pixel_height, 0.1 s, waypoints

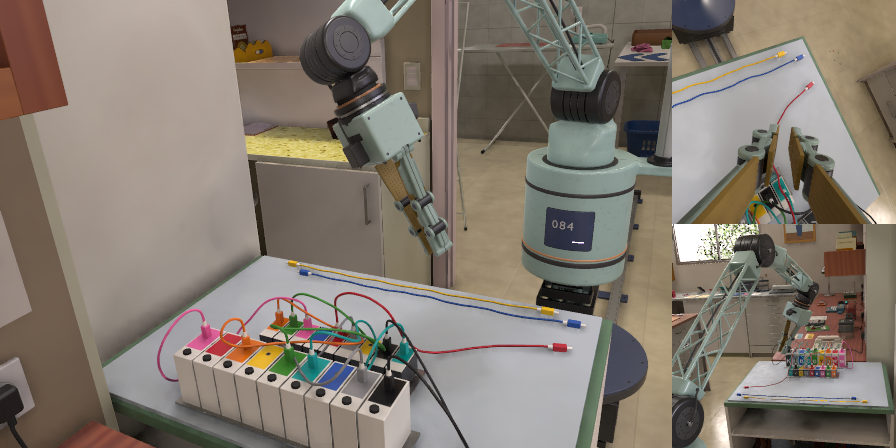R 134 385 856, 42 90 -11, 40 -29 -87, 16. Base. Camera 597, -3 38 93, 100 7 0

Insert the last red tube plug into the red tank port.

R462247196508514476500 B499500500
